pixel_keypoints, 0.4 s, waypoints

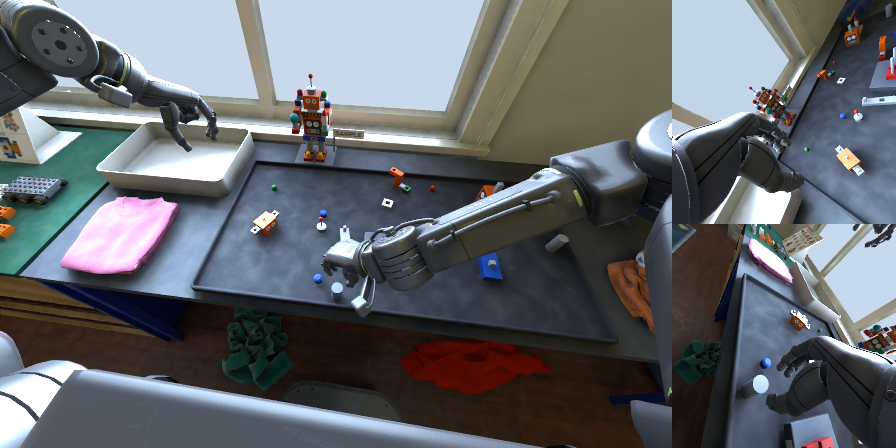R 10 108 517, 0 61 80, -75 -53 40, 31, tips 13 19 104, 20 63 106, 5 62 105, -8 34 55, -18 33 49. L -254 -158 466, 1 61 79, -61 63 -48, 36, tips 13 -15 105, 20 -63 106, 5 -64 105, -8 -34 56, -18 -33 50. Base. Camera 553, 0 -61 -79

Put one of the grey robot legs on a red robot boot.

R501544505511601503490577504t500496500i500501500m500502501r500500500l500500501 L328265500t500500500r500500500l500501500 B500500500
